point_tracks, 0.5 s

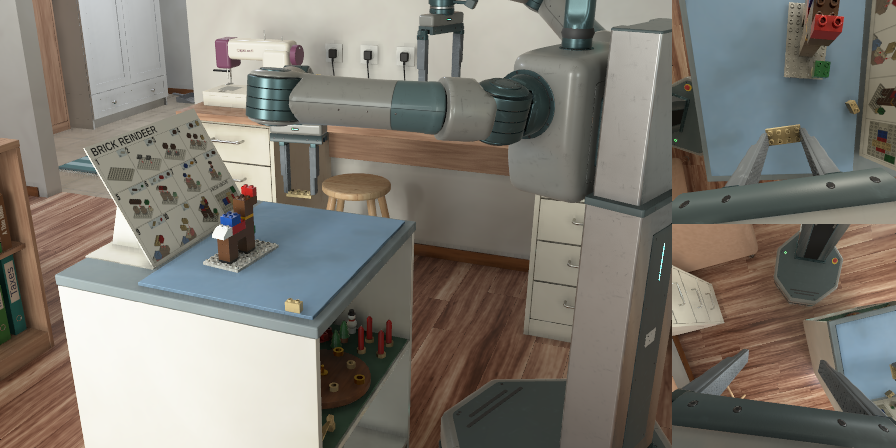R 275 -387 1964, 2 93 36, -72 26 -64, 128. L -85 -87 1794, 2 93 37, -96 -9 28, 56. Camera 685, -2 -93 -36
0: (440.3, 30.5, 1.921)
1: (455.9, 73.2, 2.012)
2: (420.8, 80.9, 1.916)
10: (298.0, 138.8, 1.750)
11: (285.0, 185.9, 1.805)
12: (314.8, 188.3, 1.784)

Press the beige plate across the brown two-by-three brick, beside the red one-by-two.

0: (440.3, 30.4, 1.921)
1: (455.9, 73.1, 2.012)
2: (420.8, 80.8, 1.916)
10: (261.0, 113.9, 1.640)
11: (251.2, 164.6, 1.696)
12: (276.9, 167.5, 1.670)
